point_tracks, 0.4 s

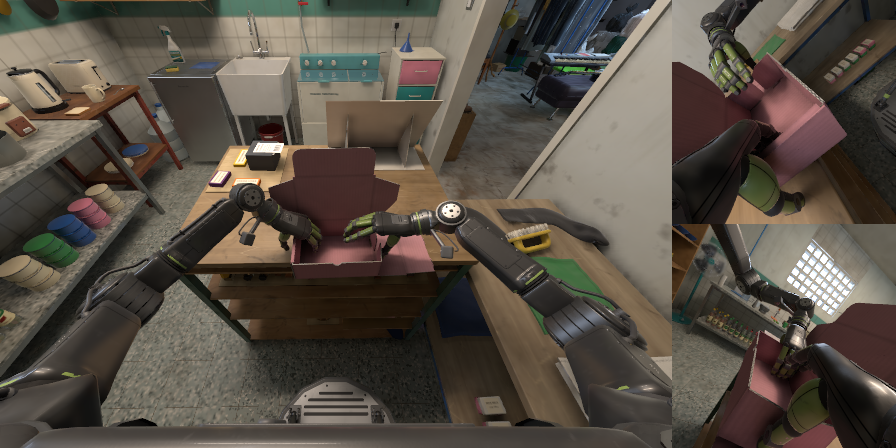R 80 61 611, -55 58 61, -84 -44 -33, 96, tips 15 -14 122, 21 104 125, 4 107 125, -13 107 122, -28 104 102. L -106 71 671, 0 62 79, -100 -2 1, 67, tips 15 -6 124, 21 -88 125, 4 -88 125, -13 -89 121, -27 -91 109. Base. Head 0 48. Camera 564, 0 -67 -74
0: (395.4, 219.7, 0.538)
1: (380.5, 253.8, 0.631)
2: (346.8, 236.7, 0.592)
3: (0.015, -0.014, 0.122)
4: (0.021, 0.104, 0.125)
5: (0.004, 0.107, 0.125)
6: (-0.013, 0.107, 0.122)
7: (-0.028, 0.104, 0.102)
10: (293.9, 221.7, 0.577)
11: (285.1, 246.3, 0.672)
12: (314.1, 246.8, 0.671)
13: (0.015, -0.006, 0.124)
14: (0.021, -0.088, 0.125)
15: (0.004, -0.088, 0.125)
16: (-0.013, -0.089, 0.121)
17: (-0.027, -0.091, 0.109)
base: (0.000, 0.000, 0.000)
head: (0.000, 0.838)

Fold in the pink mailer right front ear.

0: (379.8, 221.0, 0.538)
1: (367.3, 255.9, 0.628)
2: (332.5, 240.3, 0.585)
3: (0.014, -0.009, 0.124)
4: (0.021, 0.106, 0.125)
7: (-0.029, 0.105, 0.102)
10: (296.1, 225.3, 0.586)
11: (284.7, 248.8, 0.679)
12: (315.2, 249.8, 0.681)
14: (0.021, -0.099, 0.125)
